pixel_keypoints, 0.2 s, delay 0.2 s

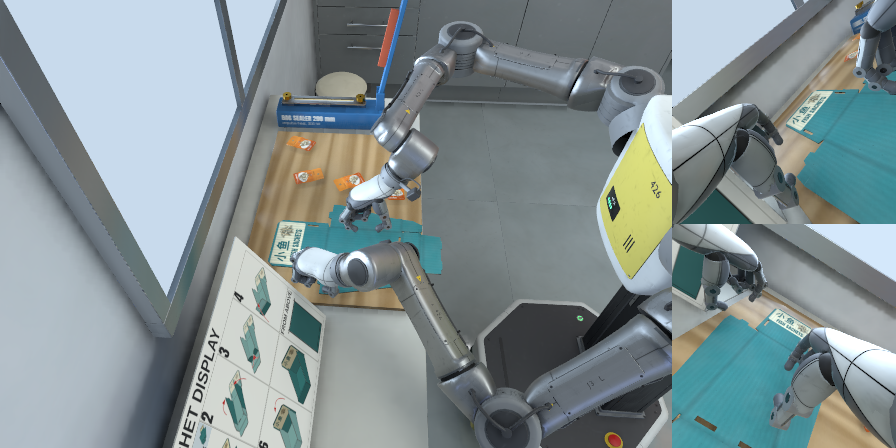R 71 15 1148, 7 75 65, -99 -1 11, 24, tips 15 22 123, 17 77 122, 7 47 79, -11 44 70. L -50 125 1059, -16 55 82, 84 51 -19, 30, tips 14 -17 124, 17 -81 124, 7 -47 80, -11 -43 71. Base. Camera 932, -3 -65 -76

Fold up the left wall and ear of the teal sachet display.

R508457519517519514496517514t500499499i499504501m500500501r500499502 L481557508481603508468590506t501491498i501507498m500500498r500500498 B500500500
